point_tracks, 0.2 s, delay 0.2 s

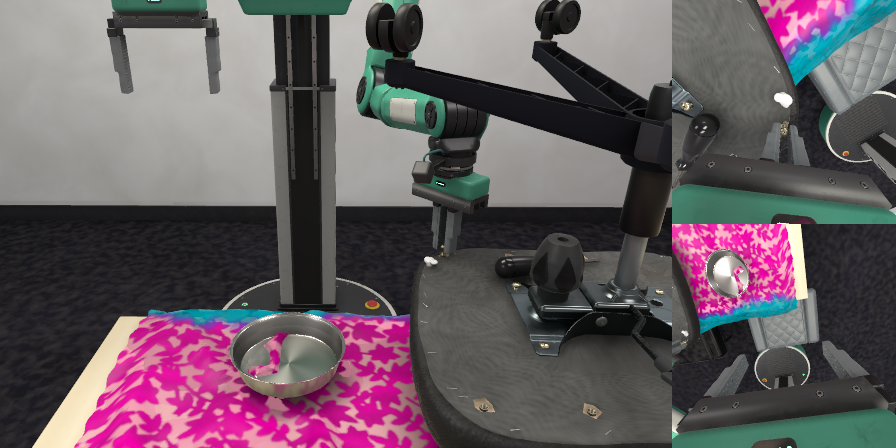R -228 -193 724, 0 91 41, -100 0 1, 110. L 175 30 848, 0 91 41, -67 -30 68, 11. Camera 465, 0 -91 -41
0: (157.5, -12.8, 0.675)
1: (216.6, 83.0, 0.724)
2: (122.2, 82.7, 0.725)
10: (450.2, 170.7, 0.800)
11: (435.9, 238.7, 0.859)
12: (451.7, 245.1, 0.838)

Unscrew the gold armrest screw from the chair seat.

0: (157.8, -13.0, 0.676)
1: (216.8, 82.8, 0.724)
2: (122.4, 82.5, 0.725)
10: (450.4, 168.6, 0.797)
11: (435.2, 235.4, 0.862)
12: (452.8, 245.0, 0.830)
